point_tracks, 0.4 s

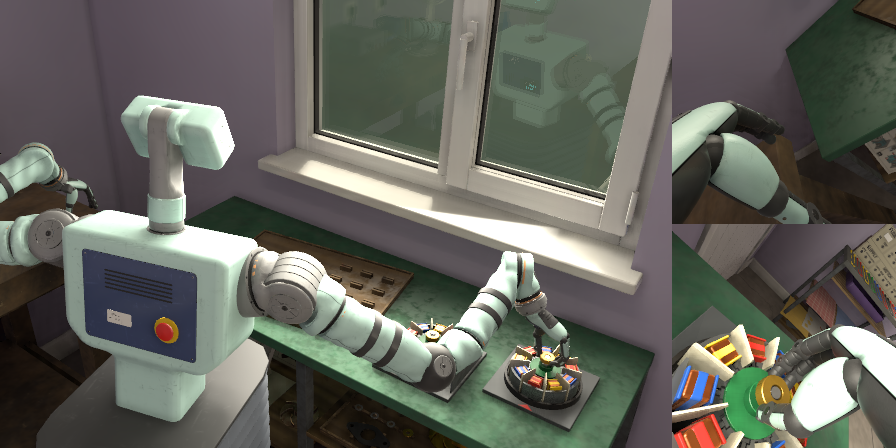R 445 279 1435, -2 87 49, 73 35 -59, 21, tips 12 22 104, 20 56 105, 5 55 105. L -634 -26 1697, -2 87 48, -34 45 -82, 81, tips 13 10 103, 18 -89 104, 3 -90 105. Base. Camera 1782, 1 -87 -49
0: (557.0, 309.7, 1.376)
1: (538.0, 351.2, 1.447)
2: (555.7, 360.3, 1.423)
3: (0.012, 0.022, 0.104)
4: (0.020, 0.056, 0.105)
5: (0.005, 0.055, 0.105)
10: (71.7, 168.3, 1.639)
11: (66.4, 221.5, 1.655)
12: (92.8, 203.8, 1.738)
13: (0.013, 0.010, 0.103)
14: (0.018, -0.089, 0.104)
15: (0.003, -0.090, 0.105)
base: (0.000, 0.000, 0.000)

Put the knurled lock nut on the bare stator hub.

0: (556.8, 309.6, 1.378)
1: (537.0, 351.4, 1.449)
2: (556.9, 360.8, 1.423)
3: (0.012, 0.020, 0.104)
4: (0.021, 0.058, 0.105)
5: (0.005, 0.059, 0.105)
10: (71.5, 168.3, 1.638)
11: (66.3, 221.5, 1.654)
12: (92.7, 203.7, 1.737)
base: (0.000, 0.000, -0.001)
